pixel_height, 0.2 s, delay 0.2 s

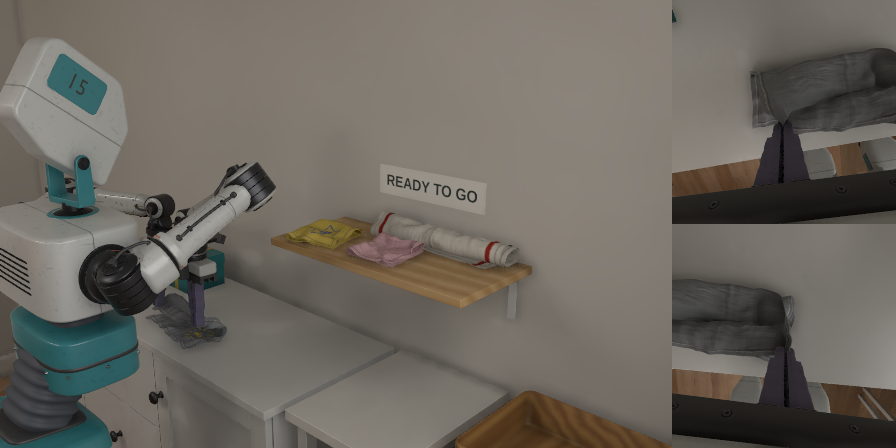R -349 725 1597, 0 100 0, 67 0 -74, 2. L -481 730 1738, -8 99 -7, 67 0 -74, 2. Base. Camera 839, 0 29 96, 100 1 0

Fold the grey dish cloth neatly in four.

R204307139500504500501 L168286135504505496501 B500500500
